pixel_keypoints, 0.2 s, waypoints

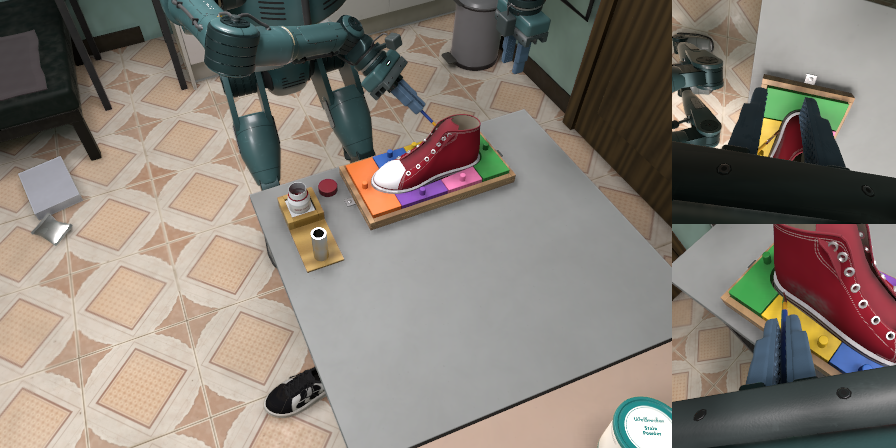R 172 -250 1233, 73 65 20, -41 65 -64, 6. L 357 -328 1180, 6 63 78, 35 72 -60, 30. Base. Camera 1647, -6 -63 -77

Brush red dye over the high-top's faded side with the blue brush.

R547265498589321497586328500 L686176500 B500500500
